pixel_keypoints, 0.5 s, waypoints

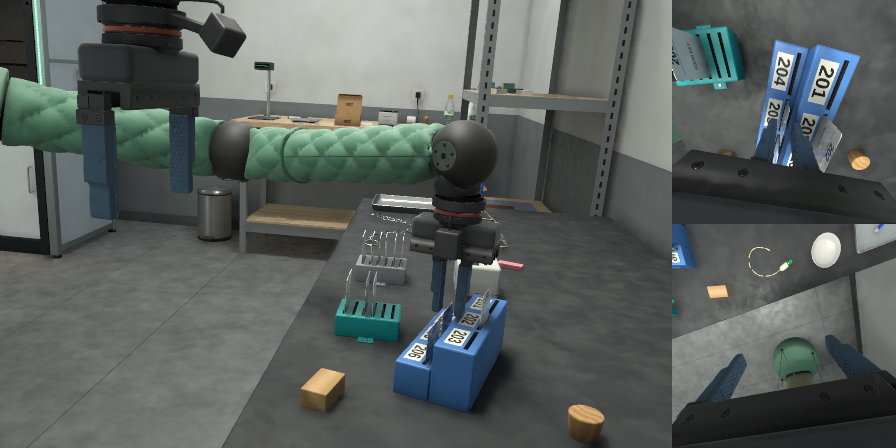R -167 -29 515, -5 97 24, -25 22 -94, 110. L 156 111 808, -5 97 25, 89 15 -42, 20. Camera 392, 5 -97 -24

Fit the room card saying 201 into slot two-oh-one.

R308238500348432500265470500 L612475443
